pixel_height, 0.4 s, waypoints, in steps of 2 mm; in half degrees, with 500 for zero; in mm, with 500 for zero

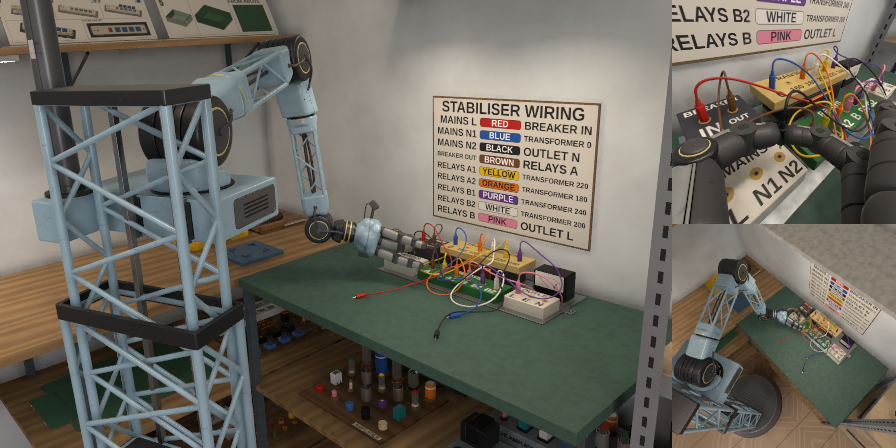R 197 576 1672, 97 24 -1, -1 -2 -100, 3, tips 0 -16 158, 30 107 171, 0 10 160, -30 93 177. Camera 1505, -1 29 96, 100 5 0

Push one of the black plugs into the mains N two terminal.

R415246460500500500497t500506497i500496502m500489493r500501499
